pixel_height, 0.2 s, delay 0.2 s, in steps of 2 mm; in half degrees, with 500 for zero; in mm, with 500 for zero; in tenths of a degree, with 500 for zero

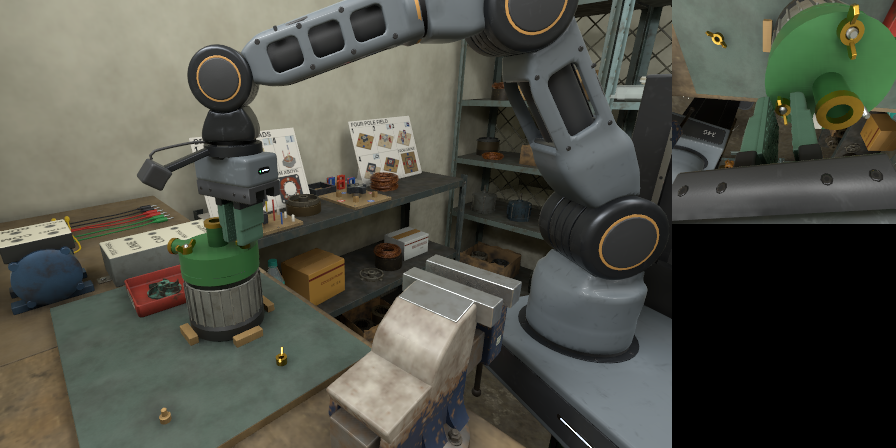R -128 178 469, 0 100 0, -83 0 56, 15. Base. Camera 1259, -1 34 94, 100 2 0

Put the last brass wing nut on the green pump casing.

R242217551500468508503 B500500500
